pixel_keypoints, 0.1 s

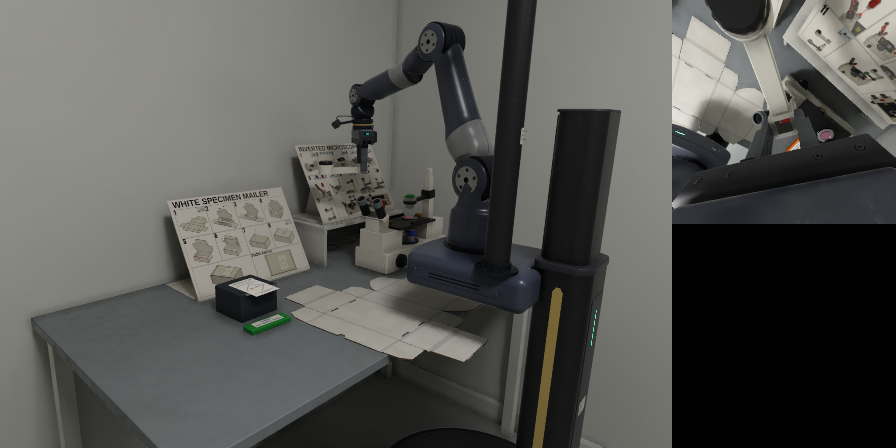R 85 -188 1520, 1 97 23, -20 -22 95, 32. Base. Camera 1265, 2 -97 -22

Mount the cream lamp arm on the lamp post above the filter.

R537352520537407531535407510 B500500500
